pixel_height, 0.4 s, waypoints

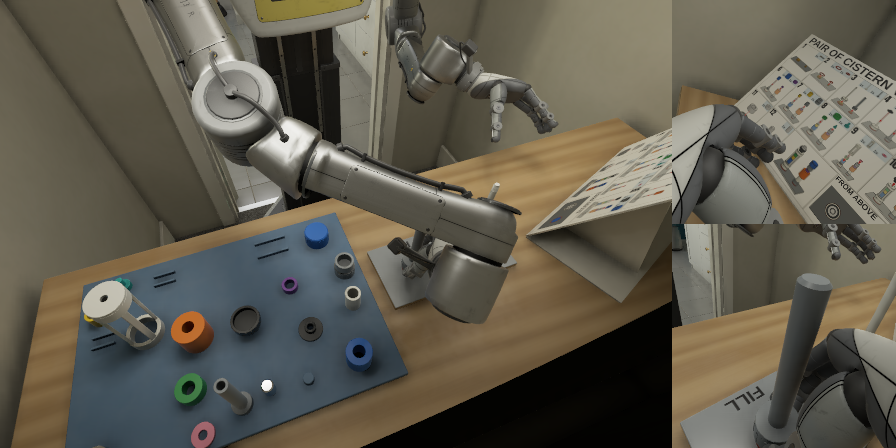R 129 559 345, -32 91 25, 61 -1 79, 34, tips 14 23 134, 26 74 135, 7 73 135, -11 43 70. L 376 467 603, 23 46 -86, -97 0 -26, 104, tips 9 10 133, 25 -112 135, 6 -113 135, -11 -113 131. Base. Camera 600, -3 79 61, 100 3 0

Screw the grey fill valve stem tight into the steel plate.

R414259041499508500484t500512498i499491498m500494498r500500495 L523128133i500500500m500500500 B500500500
